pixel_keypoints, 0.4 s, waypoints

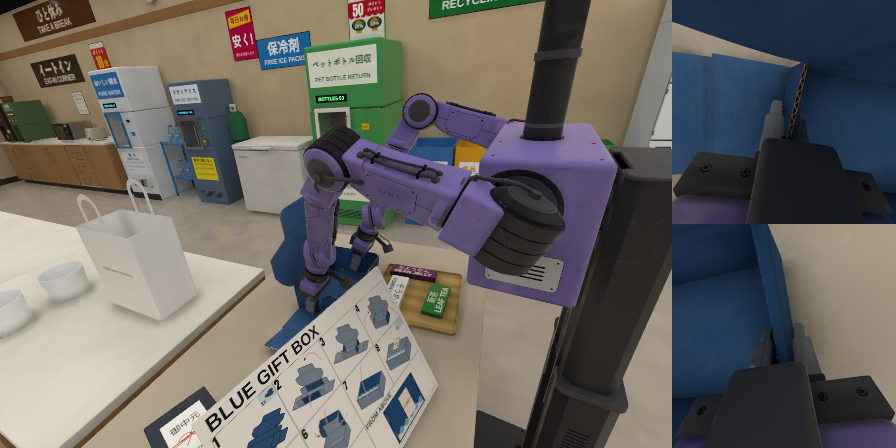R 72 146 1105, -23 83 51, 46 -37 81, 23. L -71 246 928, -14 84 53, 47 -42 78, 7. Base. Camera 637, -9 -90 -43

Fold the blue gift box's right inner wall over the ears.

R527521499517564508520557498 L479579501476620497473625504 B500500500
